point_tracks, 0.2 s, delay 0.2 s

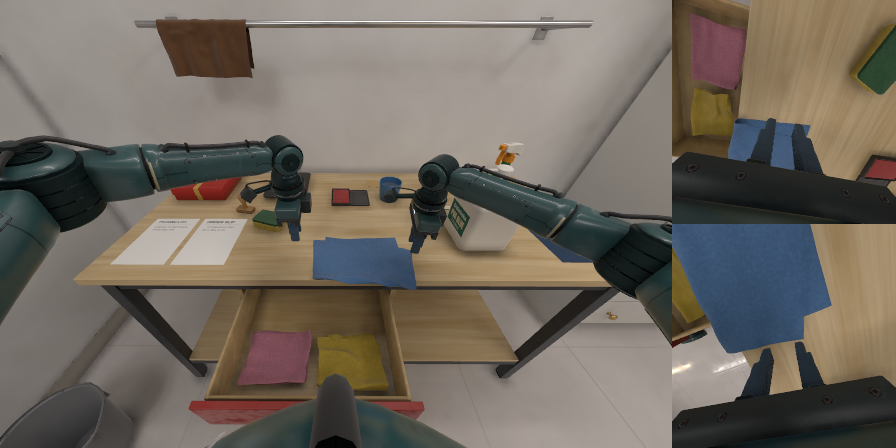R 207 51 591, 0 74 67, 12 -67 74, 30. L -101 20 569, 0 72 70, 0 -70 72, 23. Base. Head 0 38. Camera 1216, 0 -79 -62
0: (425.7, 206.5, 0.511)
1: (414.6, 249.6, 0.573)
2: (412.1, 235.8, 0.610)
10: (288.5, 192.6, 0.486)
11: (296.1, 225.2, 0.585)
12: (294.0, 237.2, 0.554)
base: (0.000, 0.000, 0.000)
head: (-0.001, 0.663)

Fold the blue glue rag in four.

0: (418.6, 212.3, 0.545)
1: (408.6, 254.1, 0.600)
2: (408.1, 241.8, 0.638)
10: (288.5, 192.7, 0.486)
11: (296.1, 225.2, 0.585)
12: (294.0, 237.3, 0.554)
